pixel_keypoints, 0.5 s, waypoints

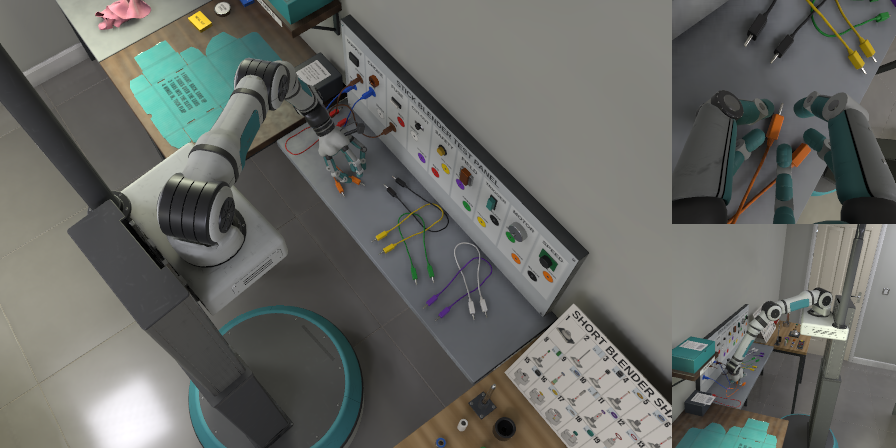R 50 -152 1925, 52 74 43, -82 57 0, 44, tips 0 -30 147, 28 -9 147, 18 24 147, -18 25 147, -29 -9 147. Base. Camera 1692, -7 -45 -89

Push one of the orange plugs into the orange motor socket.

R497380509527420506509438507t500500500i500500500m500500500r500500500l500500500 B500500500
